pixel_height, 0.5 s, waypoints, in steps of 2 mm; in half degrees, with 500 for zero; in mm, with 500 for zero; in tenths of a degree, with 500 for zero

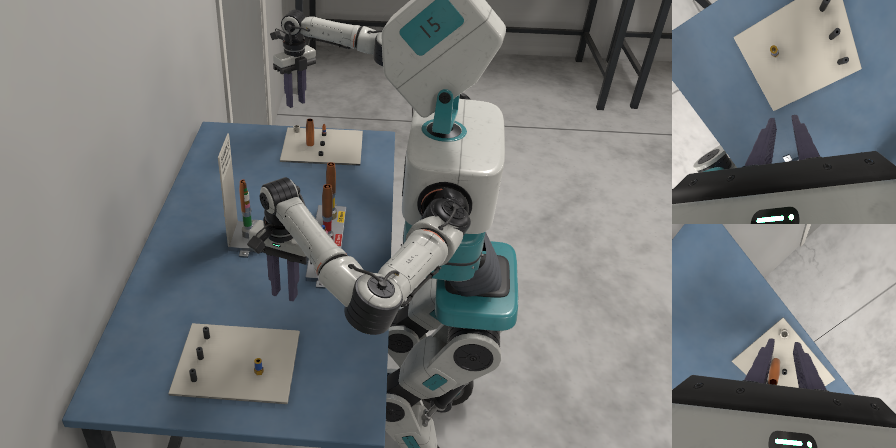R -117 1048 1953, 0 100 0, 79 0 61, 35. L -101 1044 1079, 0 100 0, -92 0 38, 30. Base. Camera 2008, 1 62 78, 100 -1 0

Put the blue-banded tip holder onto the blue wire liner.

R295100480 L259344460499433501500 B500500500
